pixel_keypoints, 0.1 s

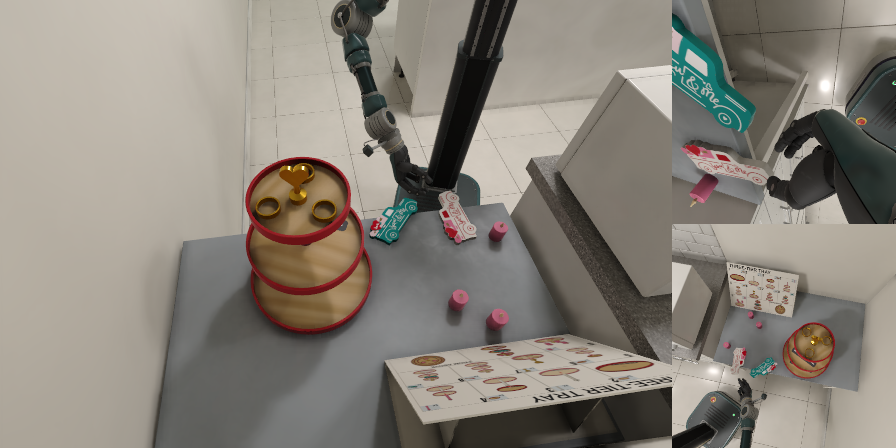R 262 -113 1054, 80 53 -27, -12 58 80, 30, tips 15 24 124, 24 69 125, 7 70 125, -9 40 65, -21 39 59. Base. Camera 1579, -3 -58 -81

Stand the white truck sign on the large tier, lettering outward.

R555423514590443506588456500t500500500i500500500m500500500r500500500l500499500 B500500500
